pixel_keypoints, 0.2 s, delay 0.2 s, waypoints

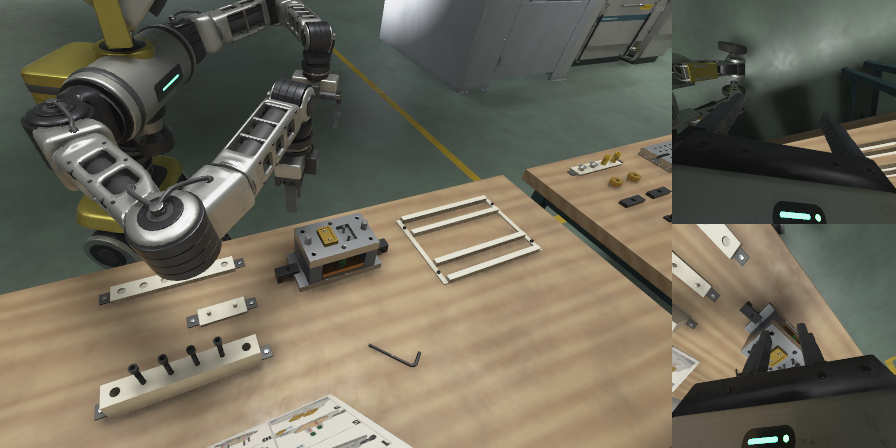R -86 -51 712, -7 71 70, 10 -69 71, 37. L -59 -281 947, -7 71 70, 99 13 -3, 106. Base. Camera 627, 8 -71 -70

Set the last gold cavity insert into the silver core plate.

R457386501456475502461448501 L479277502500347501454339501 B492500474
